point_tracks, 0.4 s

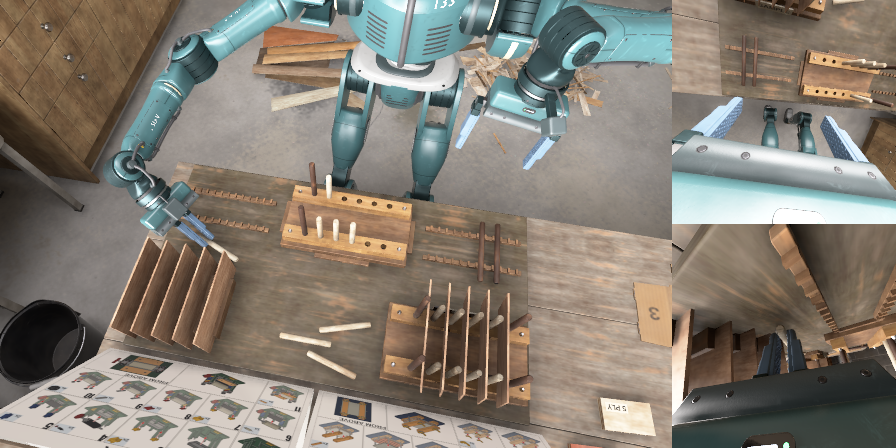R -283 31 905, 60 65 47, 54 -76 36, 11. L 271 -126 716, -17 55 82, -95 -30 1, 110. Base. Camera 874, 0 -44 -90
0: (159.7, 199.5, 0.849)
1: (199.1, 242.7, 0.899)
2: (208.4, 231.8, 0.910)
10: (532.8, 92.5, 0.618)
11: (457.6, 137.9, 0.717)
12: (530.5, 160.6, 0.715)
base: (0.000, 0.000, 0.000)

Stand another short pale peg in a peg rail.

0: (147.9, 184.7, 0.795)
1: (192.2, 229.5, 0.848)
2: (198.8, 222.0, 0.855)
10: (532.9, 92.4, 0.618)
11: (457.7, 137.8, 0.717)
12: (530.6, 160.6, 0.716)
